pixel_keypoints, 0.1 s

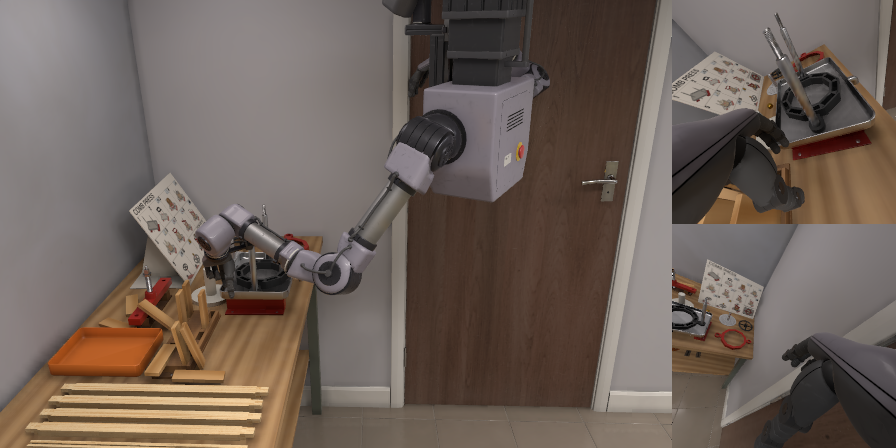R 294 -412 1785, 3 93 36, -83 -18 53, 96, tips 15 -12 123, 26 105 124, 5 106 125, -16 106 122, -40 102 103. L -288 172 1524, 11 93 35, 28 31 -91, 58, tips 15 -10 124, 24 -83 125, 5 -83 125, -11 -40 66, -27 -38 59. Base. Camera 815, -3 -93 -36

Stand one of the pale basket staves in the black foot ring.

R592247500608307500575304500 L385550466393622464392600471t500500500i500501500m500500500r500499500l500500500 B500500500
